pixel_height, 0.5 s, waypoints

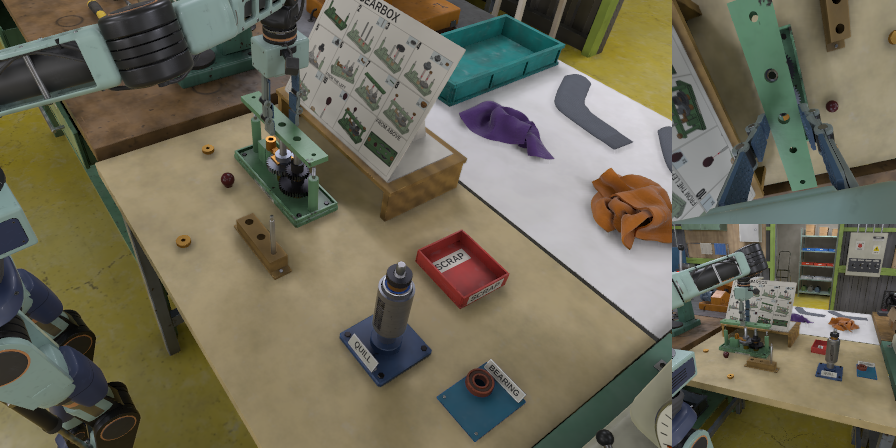R -82 649 948, 0 100 -1, -82 -1 -57, 45. Base. Camera 826, 3 71 70, 100 -5 0

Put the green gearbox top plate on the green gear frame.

R281120172501501500490 B500500500
